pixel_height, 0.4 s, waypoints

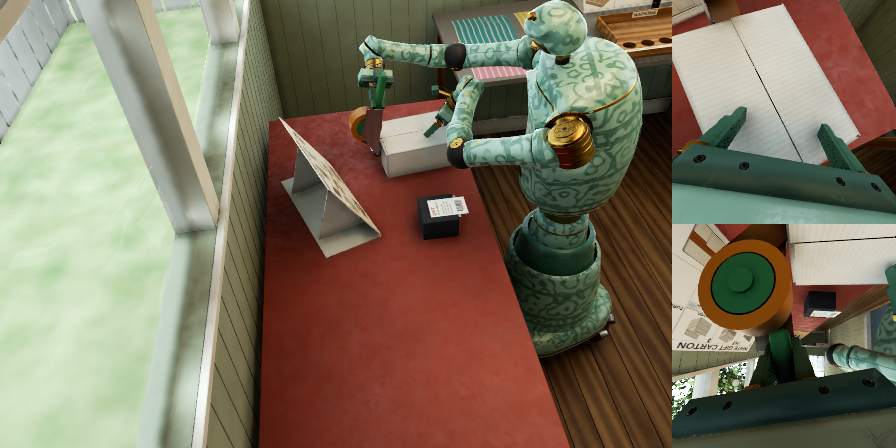R 20 1105 1683, 1 52 -85, 95 26 17, 22. L 208 1233 1721, -52 81 28, 47 0 88, 100. Base. Camera 1353, -8 70 71, 99 11 0

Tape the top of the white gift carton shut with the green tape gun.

R379099265499500502490 L432125114499500499501 B500500500
